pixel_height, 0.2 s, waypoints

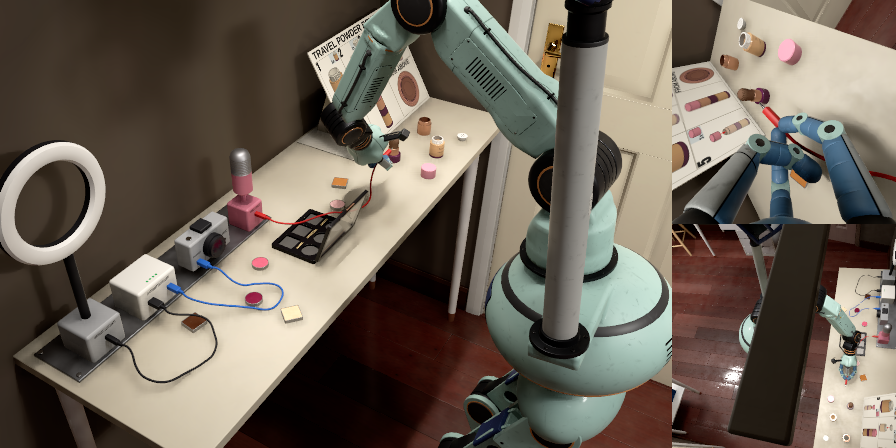R 108 870 1418, 37 71 60, -40 71 -59, 13, tips 0 28 100, 7 -2 141, -7 -3 141. Base. Camera 1084, 0 60 80, 100 0 0

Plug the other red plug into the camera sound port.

R371142258502487504503t500500500i484498490m516498490 B500500500
